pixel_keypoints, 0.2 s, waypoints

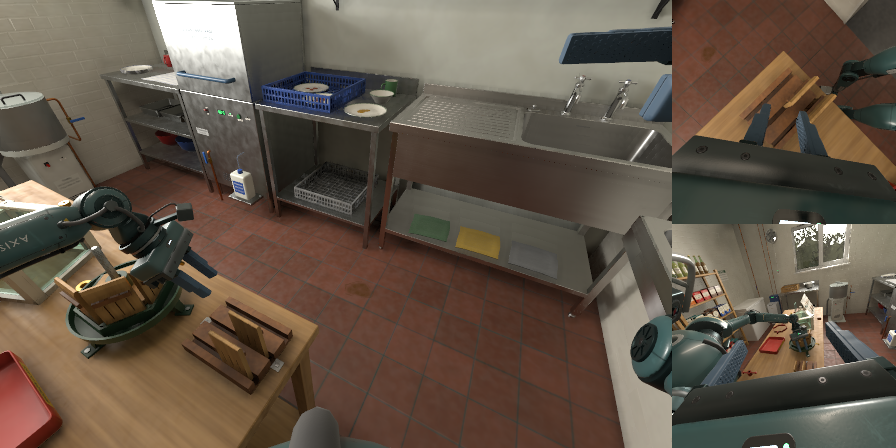R 182 -100 183, -97 -8 21, 21 -65 73, 110. L -252 112 557, 50 65 58, 7 63 -77, 37. Base. Head -3 39. Camera 648, 0 -78 -63

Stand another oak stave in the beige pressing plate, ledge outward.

L331536515374614499386579499 B500500500
